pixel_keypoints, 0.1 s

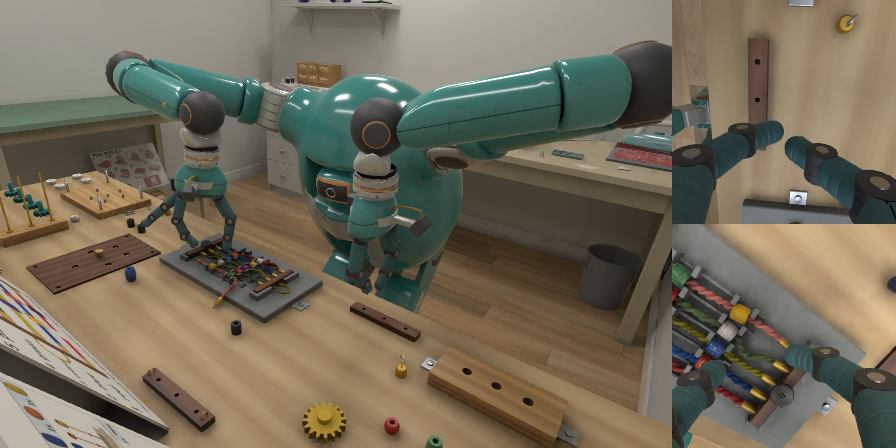R -259 25 800, -15 90 40, -99 -11 -11, 90, tips 0 -51 150, 12 9 147, -12 104 128. L 52 87 634, -1 88 47, -61 37 -70, 48, tips 0 9 145, 12 -9 146, -12 -103 128. Base. Camera 434, 4 -91 -42

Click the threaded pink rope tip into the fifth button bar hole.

R365430500385522498343515502t500532498i500500500m500500500 L537478500519601498546568503t500500500i500500500m500500500 B500500500
